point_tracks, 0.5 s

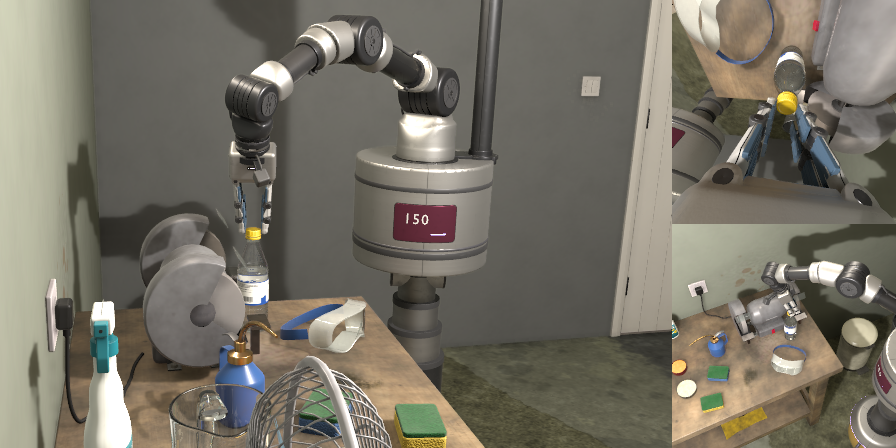R -160 -11 1611, -5 82 57, -100 -2 -6, 28. Camera 622, 3 -97 -25
0: (251.8, 164.3, 1.543)
1: (265.0, 217.8, 1.612)
2: (240.0, 217.4, 1.609)

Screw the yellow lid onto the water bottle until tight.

0: (251.5, 164.4, 1.542)
1: (270.1, 218.0, 1.612)
2: (234.1, 217.4, 1.608)
